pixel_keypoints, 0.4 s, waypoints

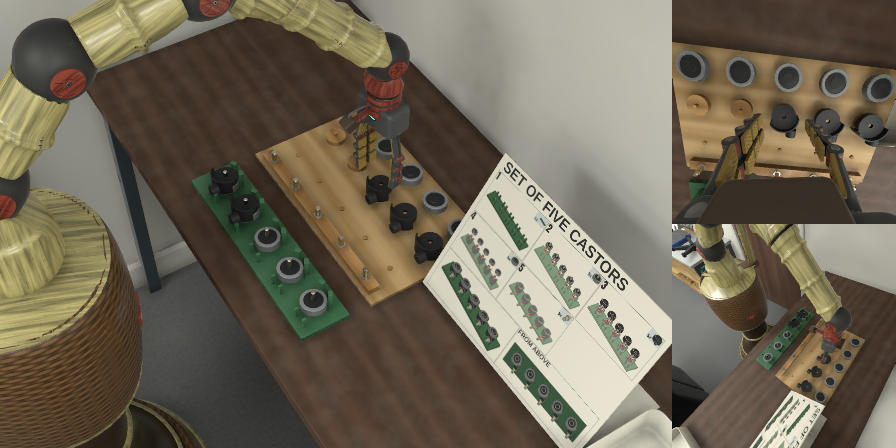R 84 -108 1924, 0 64 77, 65 59 -49, 67. Base. Camera 1491, -1 -64 -77

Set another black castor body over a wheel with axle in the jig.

R545370516528416516558454516 B500500500
